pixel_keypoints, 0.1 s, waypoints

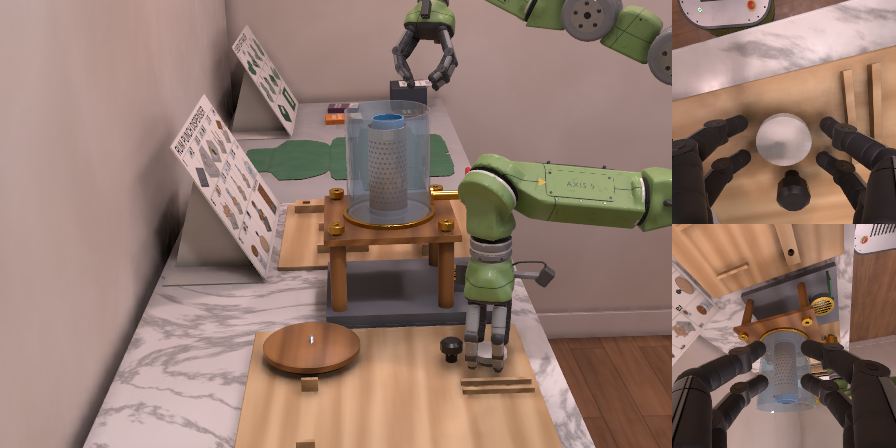R 159 -269 1730, -16 96 -23, 95 8 -32, 31, tips 19 -24 146, 18 23 146, -18 24 146, -18 -24 147. L 226 185 1391, 4 94 35, -26 35 -90, 65, tips 19 40 146, 18 -41 146, -18 -40 146, -18 40 146. Base. Camera 697, -4 -94 -35

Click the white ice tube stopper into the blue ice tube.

R593194500570282500600283500t500500500i500500500m500499500r500501500 L653572500648701503653665497t500496500i500504500m500504500r500496500 B500500500
